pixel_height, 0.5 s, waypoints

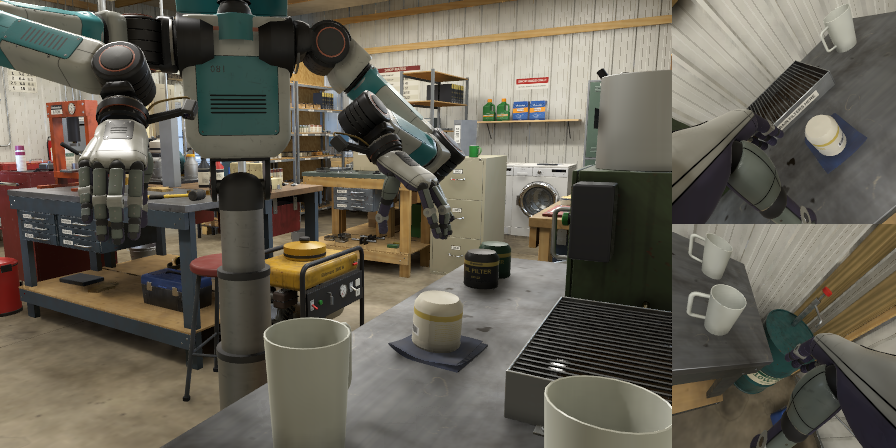R -255 109 666, 0 100 0, 21 0 -98, 93, tips 15 -10 122, 21 103 119, 4 105 123, -13 105 119, -28 101 98. L 126 158 894, 1 100 -1, -78 2 63, 93, tips 15 8 122, 22 -102 120, 3 -102 123, -13 -103 120, -28 -100 99. Camera 331, 0 16 99, 100 1 0

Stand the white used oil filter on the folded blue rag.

done
